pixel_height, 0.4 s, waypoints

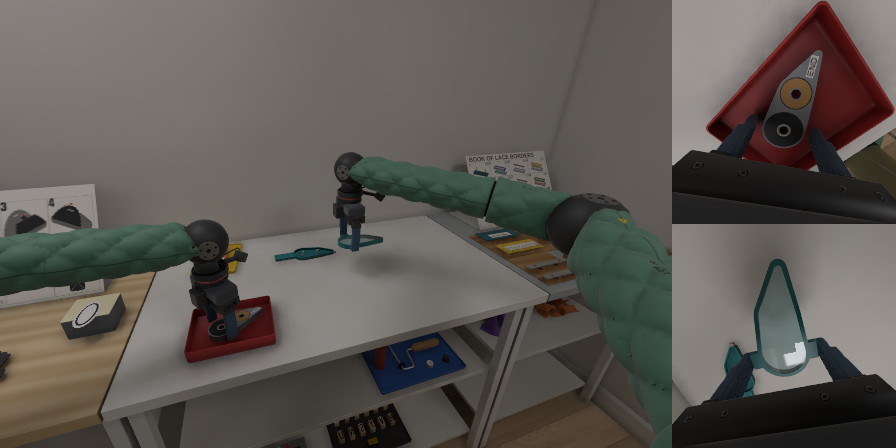R 39 394 764, 0 100 0, 32 0 -95, 85. L -255 475 507, 0 100 0, 77 0 -64, 72. Camera 502, 0 41 91, 100 0 0

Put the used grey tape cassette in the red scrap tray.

R348239108500500500487 L220320036500500500499
